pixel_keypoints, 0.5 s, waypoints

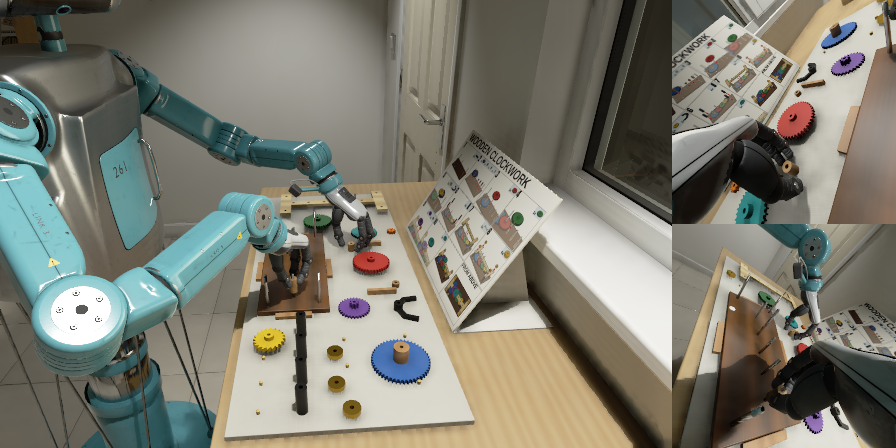R -86 109 893, 3 88 48, 58 -41 70, 6, tips 15 36 124, 24 57 125, 6 58 125. L 35 47 1092, 1 89 45, -90 -19 40, 29, tips 15 -25 125, 24 -69 126, 6 -69 125. Base. Camera 564, -1 -89 -45

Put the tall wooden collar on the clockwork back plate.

R450511507452594509459586504t502514495i498491497m500494497 L514459500505524499522530501t500500500i500501500m500500500 B500500500
